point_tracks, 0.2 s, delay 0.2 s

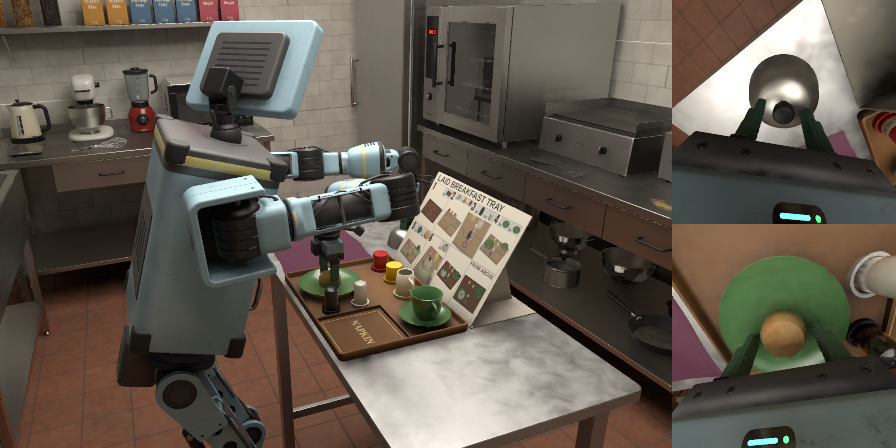R -18 146 1571, 2 93 36, 35 33 -88, 76. L 226 -5 1852, 3 93 36, -42 34 -84, 50. Base. Camera 742, -3 -93 -36
0: (327.2, 235.8, 1.528)
1: (322.5, 269.5, 1.613)
2: (334.4, 284.1, 1.529)
10: (406.3, 185.7, 1.808)
11: (402.1, 225.2, 1.822)
12: (409.0, 217.9, 1.881)
base: (0.000, 0.000, 0.000)

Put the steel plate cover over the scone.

0: (327.2, 235.8, 1.528)
1: (322.5, 269.6, 1.613)
2: (334.4, 284.1, 1.529)
10: (406.3, 185.7, 1.808)
11: (403.9, 223.3, 1.837)
12: (407.3, 219.7, 1.867)
